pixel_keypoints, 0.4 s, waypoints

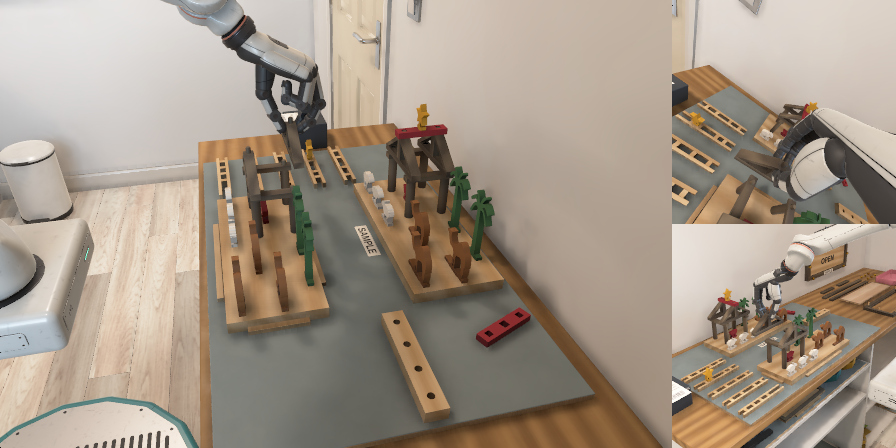R -90 -203 1054, 3 83 56, 97 -16 18, 15, tips 21 48 176, 33 84 178, 9 84 178, -15 60 80, -31 59 73. Base. Camera 630, -1 -84 -54

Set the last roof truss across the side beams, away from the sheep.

R444284473444375475455372473t502516495i498491497m499491496r500500500l501500500 B500500500
